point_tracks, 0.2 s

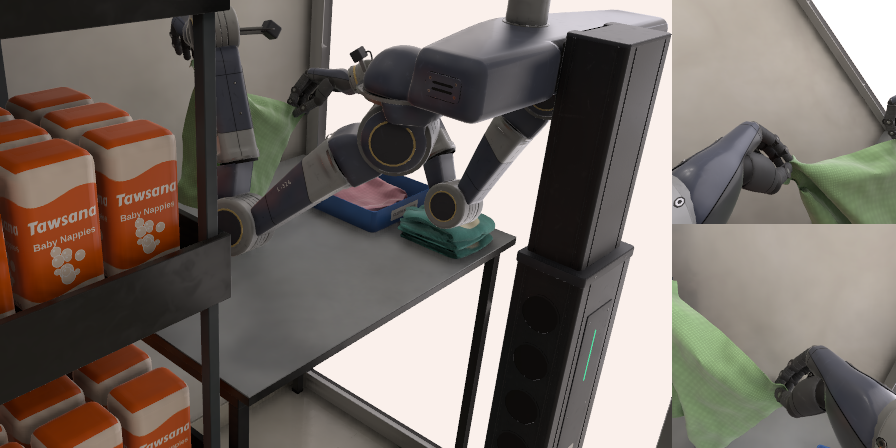R -84 -239 1606, -65 75 14, -64 -63 43, 0, tips 16 43 123, 22 57 125, 4 55 124, -12 52 122, -28 54 109. L -243 -304 1389, -21 46 86, 24 88 -41, 0, tips 15 -45 121, 21 -58 125, 4 -56 124, -13 -53 122, -28 -55 109. Base. Camera 1560, 6 -90 -44
0: (331.7, 65.4, 1.589)
1: (298.1, 112.4, 1.602)
2: (292.2, 107.0, 1.610)
3: (0.016, 0.043, 0.123)
4: (0.022, 0.057, 0.125)
5: (0.004, 0.055, 0.124)
6: (-0.012, 0.052, 0.122)
7: (-0.028, 0.054, 0.109)
10: (206.7, 10.9, 1.286)
11: (203.1, 61.0, 1.385)
12: (201.2, 52.3, 1.394)
13: (0.015, -0.045, 0.121)
14: (0.021, -0.058, 0.125)
15: (0.004, -0.056, 0.124)
16: (-0.013, -0.053, 0.122)
17: (-0.028, -0.055, 0.109)
base: (0.000, 0.000, 0.000)

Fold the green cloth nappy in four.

0: (329.7, 57.8, 1.576)
1: (296.5, 105.3, 1.599)
2: (290.8, 99.7, 1.608)
3: (0.018, 0.061, 0.115)
4: (0.020, 0.045, 0.121)
5: (0.004, 0.051, 0.123)
6: (-0.012, 0.051, 0.122)
10: (204.4, 15.2, 1.289)
11: (196.5, 66.0, 1.384)
12: (193.7, 57.5, 1.392)
13: (0.017, -0.056, 0.117)
14: (0.020, -0.049, 0.122)
15: (0.004, -0.053, 0.123)
